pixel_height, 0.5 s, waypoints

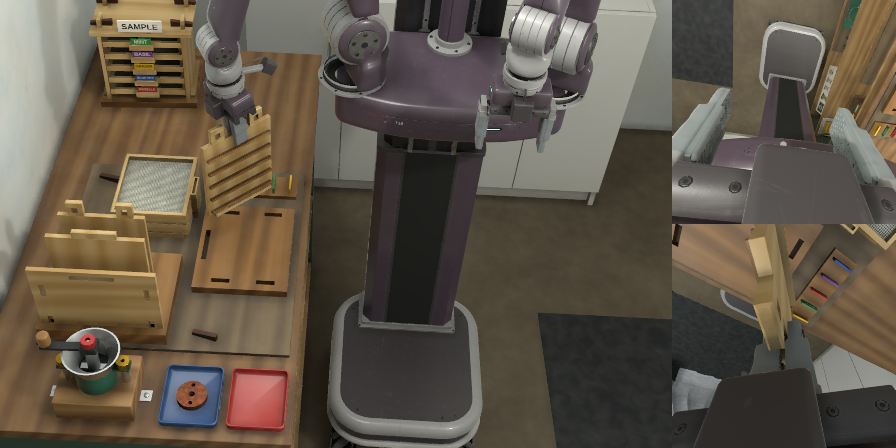R -149 1192 1371, 11 99 9, -65 0 76, 9. L 334 1044 1203, 0 100 0, -100 0 5, 94. Base. Camera 1457, 3 72 69, 100 -3 0

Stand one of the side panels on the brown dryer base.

R248134250500577499491 L509139413500500500500 B500500500
